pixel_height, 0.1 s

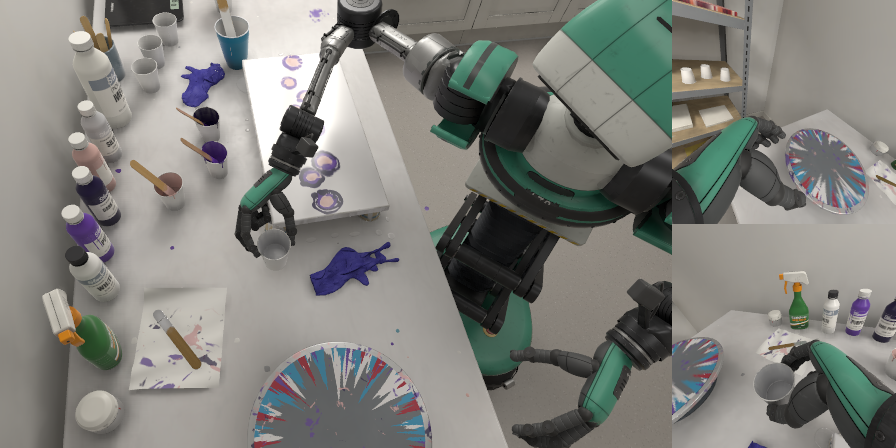R -64 757 412, 24 73 -64, -94 2 -33, 48, tips 15 13 124, 23 77 126, 7 74 125, -10 41 59, -21 40 53. L 299 641 133, -76 64 11, 14 0 99, 84, tips 15 3 124, 21 -96 126, 4 -96 126, -12 -97 122, -28 -97 106. Camera 901, 6 85 52, 100 -7 0

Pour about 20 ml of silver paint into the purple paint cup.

R257218150506507502485t501507500i500496500m500498500r499501499l500501499 L521391260500500500499t500500500m500500500r500500500l500500500
